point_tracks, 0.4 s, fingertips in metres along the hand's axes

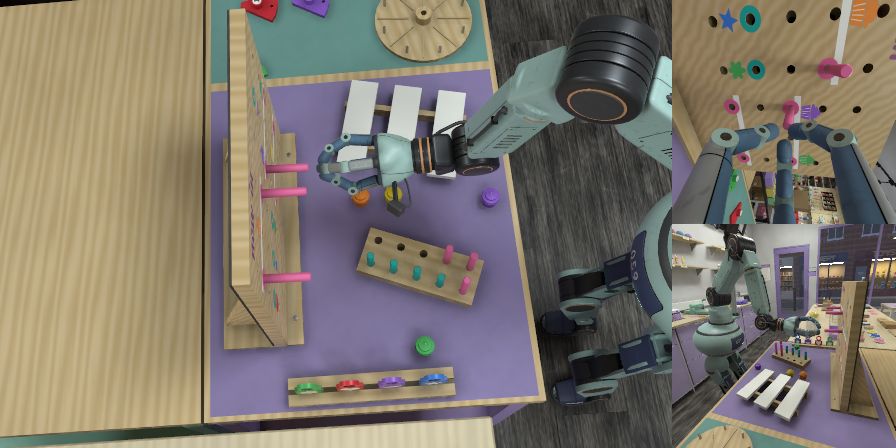R -19 -96 1244, -98 10 14, -17 -77 -61, 11, tips 0 -15 144, 13 7 144, -10 6 143. Base. Camera 1368, -6 -35 -94
0: (394.6, 157.8, 1.227)
1: (325.3, 173.6, 1.253)
2: (322.0, 158.4, 1.234)
3 thumb: (0.000, -0.015, 0.144)
4 index: (0.013, 0.007, 0.144)
5 middle: (-0.010, 0.006, 0.143)
base: (0.000, 0.000, 0.000)

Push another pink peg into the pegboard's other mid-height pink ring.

0: (424.4, 170.5, 1.187)
1: (365.4, 193.8, 1.259)
2: (354.9, 172.7, 1.239)
3 thumb: (0.000, -0.020, 0.146)
4 index: (0.018, 0.010, 0.146)
5 middle: (-0.018, 0.010, 0.146)
